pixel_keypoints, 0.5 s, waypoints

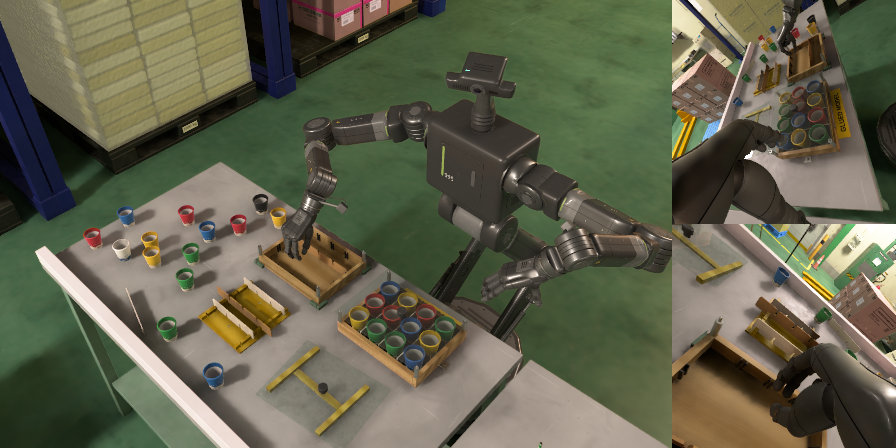R -104 86 1910, -1 77 63, -69 45 -56, 13, tips 15 33 124, 24 61 125, 6 60 125, -10 40 66, -21 39 60. L 412 169 1513, 4 75 66, 94 19 -28, 96, tips 15 12 123, 21 -106 124, 4 -106 125, -13 -107 122, -28 -104 102. Base. Camera 2265, -4 -75 -66

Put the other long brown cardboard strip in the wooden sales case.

R406556443414599445402609442t500500500i500500500m500500500r500500500l500500500 L682553500700616500649599500 B500500500
